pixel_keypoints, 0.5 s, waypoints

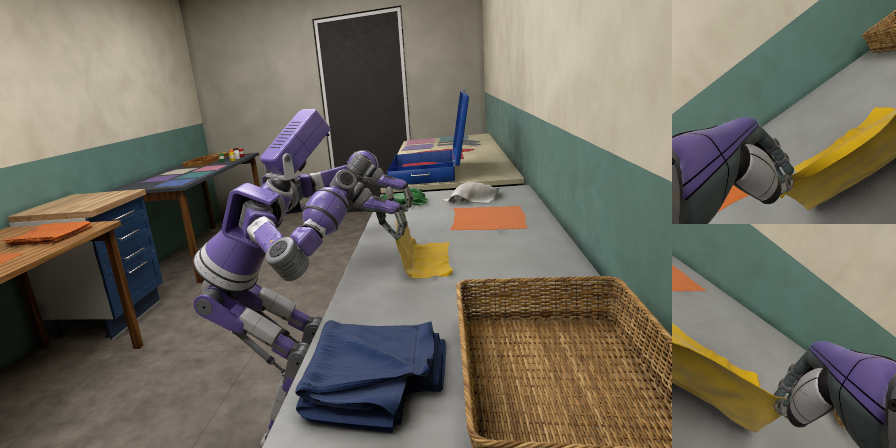R 182 30 1451, 32 92 23, 93 -25 -29, 0, tips 15 44 122, 21 55 125, 4 53 124, -13 51 122. L 239 -55 1711, 32 92 22, -93 25 28, 0, tips 16 -44 122, 22 -58 125, 5 -57 124, -12 -54 122. Base. Camera 608, -12 -95 -28

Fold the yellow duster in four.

R537468509543524510550523510t502512495i499490496m500497499r500500500 L548438507553486508558484509t501489495i499510496m500503499r500500500 B500500500
